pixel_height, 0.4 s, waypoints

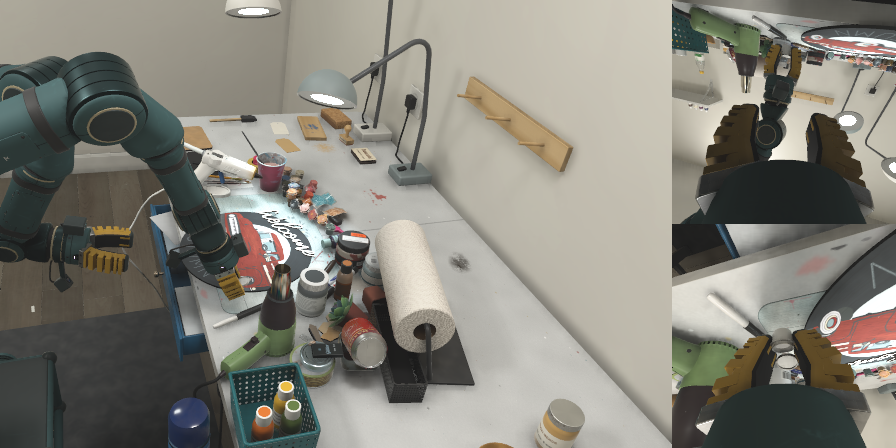R -106 791 926, 36 93 11, -29 0 96, 19. L -309 712 898, 98 12 15, -15 0 99, 52. Camera 844, 7 55 83, 99 -13 0

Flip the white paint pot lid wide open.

R233292029499501500492 L126238132500500499498
